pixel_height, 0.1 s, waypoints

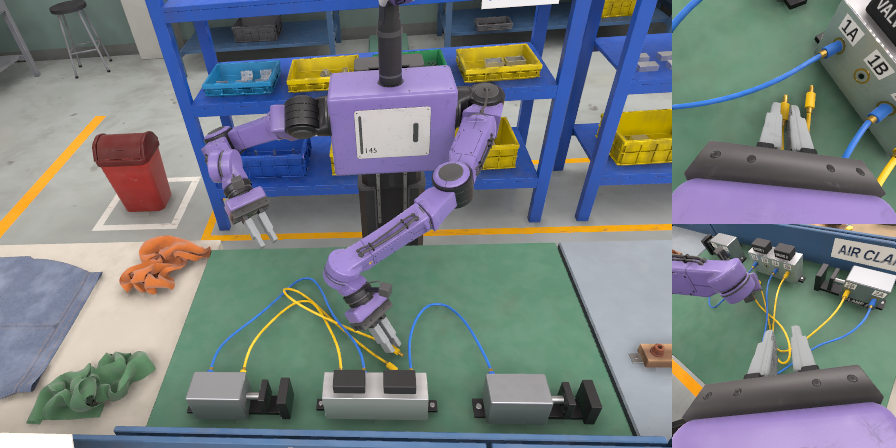R -235 763 862, 44 61 -65, -83 0 -56, 23. L 40 949 682, 48 74 -48, -70 0 -71, 12. Base. Camera 972, -6 64 76, 100 9 0

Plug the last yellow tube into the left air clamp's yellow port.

R265239209500500500499 L384331030501500500488 B500500500
